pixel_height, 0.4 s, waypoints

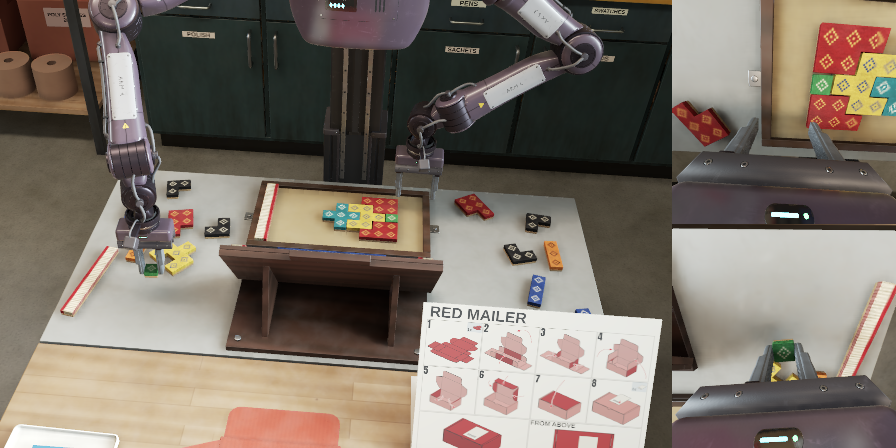R -368 1146 1187, -1 100 -1, -100 -1 -1, 29. L 221 1151 1470, 0 100 0, -99 0 11, 72. Base. Camera 1204, 2 65 76, 100 -2 0

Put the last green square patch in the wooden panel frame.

R214234061501504499494 L468195053500505500500 B500500500
